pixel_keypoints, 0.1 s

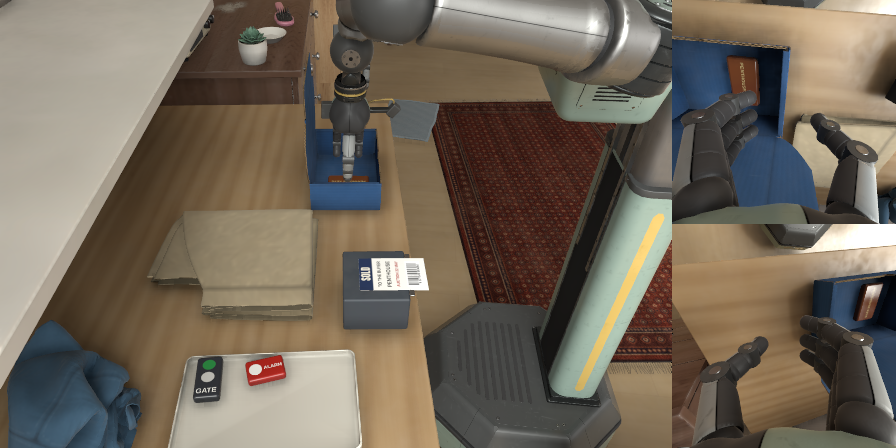R 51 -361 1341, 0 91 41, -3 41 -91, 36, tips 0 -28 145, 23 27 147, 0 26 147, -23 26 147. L 24 -128 1088, -2 75 66, -2 66 -75, 63, tips 0 41 145, 23 -39 146, 0 -39 147, -23 -39 147. Base. Camera 721, -1 -77 -64

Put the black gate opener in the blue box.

R520209500519282503519287498t500500500i500499500m500500500r500500500 L514344457511442463511407460t500498500i500501500m500501500r500501500 B500500500
